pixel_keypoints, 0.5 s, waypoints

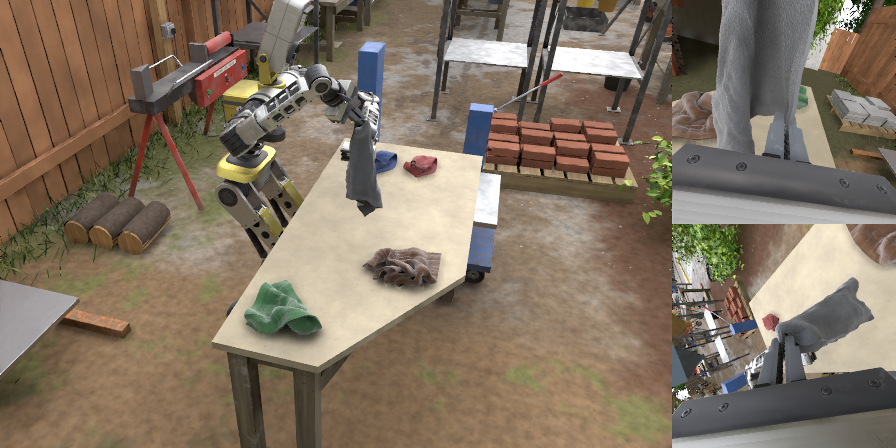R 68 -305 1570, 55 34 76, -37 92 -14, 5. L 48 -169 1739, -28 69 -66, -96 -17 23, 3. Base. Camera 1803, 1 -83 -56

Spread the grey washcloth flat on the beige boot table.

R499309507523338506521346507 L523380506509415510519416509
